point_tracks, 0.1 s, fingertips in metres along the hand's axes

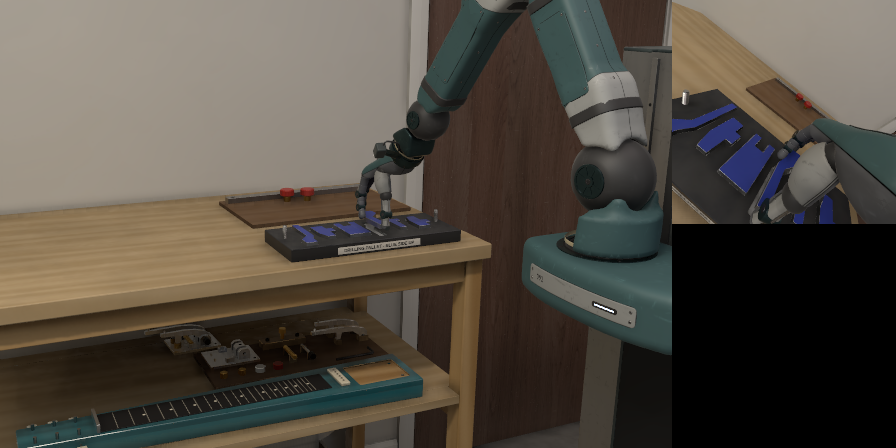R 69 -15 1607, -14 96 23, -45 -26 85, 80, tips 15 -5 124, 21 75 125, 4 105 125. Base. Camera 454, 1 -97 -26
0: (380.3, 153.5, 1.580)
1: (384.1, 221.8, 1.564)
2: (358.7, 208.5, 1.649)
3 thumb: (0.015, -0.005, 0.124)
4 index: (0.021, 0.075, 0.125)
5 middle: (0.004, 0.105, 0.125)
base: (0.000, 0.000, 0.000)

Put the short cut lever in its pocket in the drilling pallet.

0: (380.4, 155.7, 1.580)
1: (382.4, 223.0, 1.571)
2: (360.7, 211.6, 1.644)
3 thumb: (0.014, 0.006, 0.126)
5 middle: (0.004, 0.093, 0.126)
